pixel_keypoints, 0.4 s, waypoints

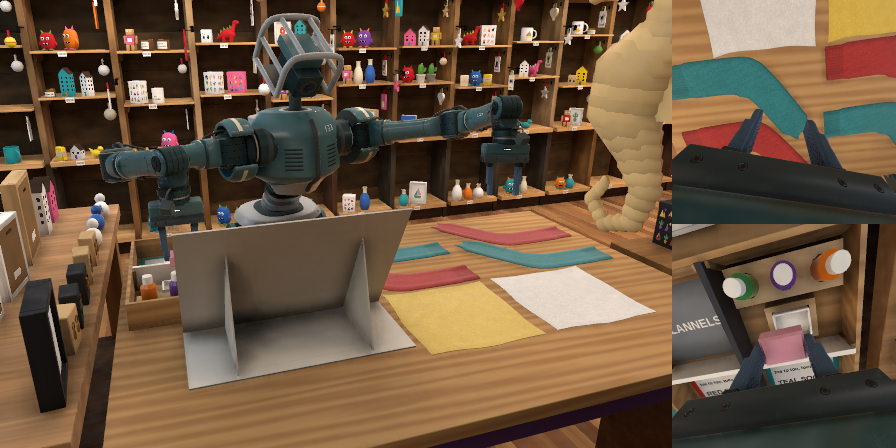R -345 64 1196, 1 94 34, -95 12 -30, 52. L 430 -86 1384, 0 99 17, -100 -1 4, 56. Base. Camera 560, -1 -94 -33

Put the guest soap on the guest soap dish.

R334483501354556500324563501 L667379500 B500500500
